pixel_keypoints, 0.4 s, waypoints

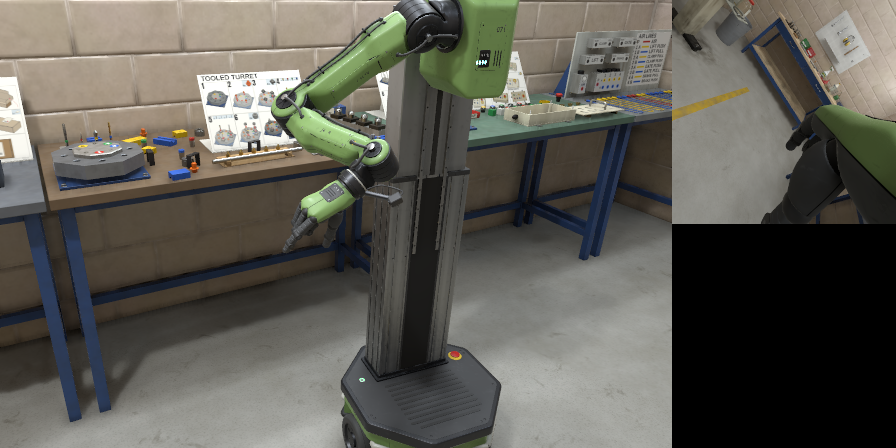R -58 42 1101, -40 78 49, -72 7 -70, 64, tips 15 -9 124, 15 97 125, 6 44 74, -10 40 66. Base. Camera 1472, 3 -91 -41

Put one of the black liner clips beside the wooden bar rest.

R466465543444517540422521547t500512501i500489500m500500500r500500500 B500500500
